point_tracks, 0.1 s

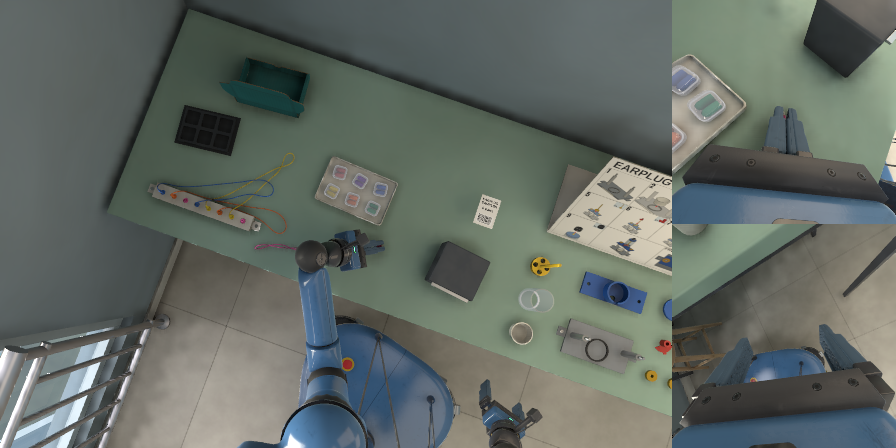R 432 454 1441, 22 -35 91, 80 59 4, 94. L 107 58 1424, 74 -7 67, 18 98 -9, 5. Base. Camera 2245, 0 -10 -99
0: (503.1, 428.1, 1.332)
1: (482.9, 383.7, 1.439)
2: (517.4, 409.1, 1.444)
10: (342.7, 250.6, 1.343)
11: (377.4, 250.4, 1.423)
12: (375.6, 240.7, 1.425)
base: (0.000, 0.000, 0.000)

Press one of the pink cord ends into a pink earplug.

0: (503.1, 428.2, 1.332)
1: (482.9, 383.9, 1.439)
2: (517.4, 409.2, 1.443)
10: (339.2, 249.9, 1.320)
11: (373.5, 247.5, 1.402)
12: (372.3, 239.6, 1.402)
base: (0.000, 0.000, 0.001)
